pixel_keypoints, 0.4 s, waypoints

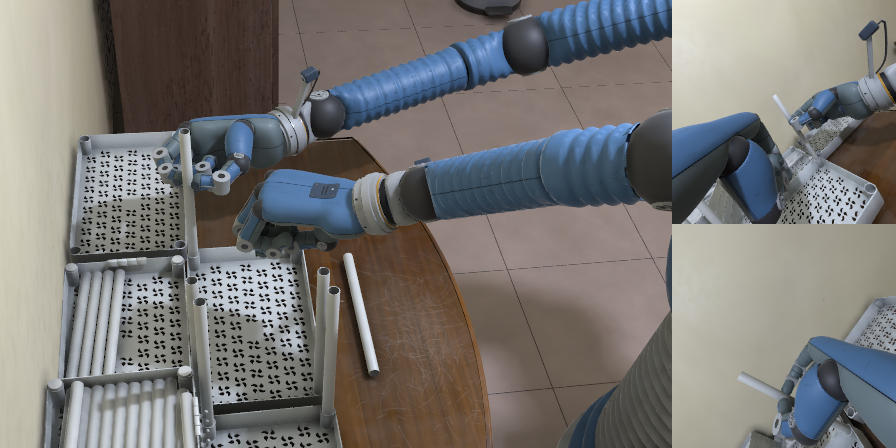R -242 -61 1714, -29 63 -72, -96 -15 25, 0, tips 30 56 176, 33 90 179, 11 72 101, -19 69 90. L -111 39 1674, -44 60 66, 87 47 14, 0, tips 37 -70 129, 32 -77 198, 10 -70 120, -18 -65 106. Camera 1978, 4 -75 -67

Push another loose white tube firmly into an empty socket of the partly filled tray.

R377378500355443500344441500t503516494i503485492m500500500r500499500 L415525533390593531379584531t501500500i500500500m500500500r500500500
